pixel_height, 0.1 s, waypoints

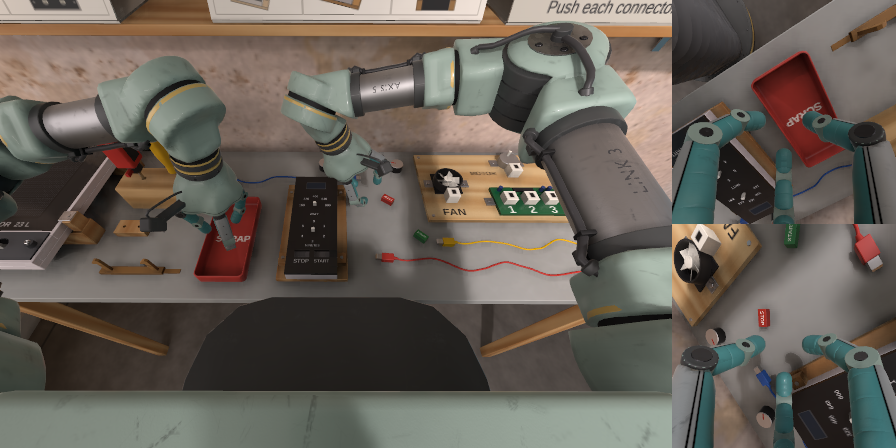R 62 427 400, 40 90 15, -85 43 -31, 43, tips 0 -30 146, 25 15 147, -25 15 147. L -203 397 271, -14 99 0, -99 -14 0, 43, tips 0 30 147, 25 -15 146, -26 -15 147. Base. Head 0 54. Camera 520, 0 82 58, 100 0 0

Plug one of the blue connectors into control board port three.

R352173063501499499501t500500500i501501499m499501499 L223227123500501500500i501500500m500499500 B500500500 E499499
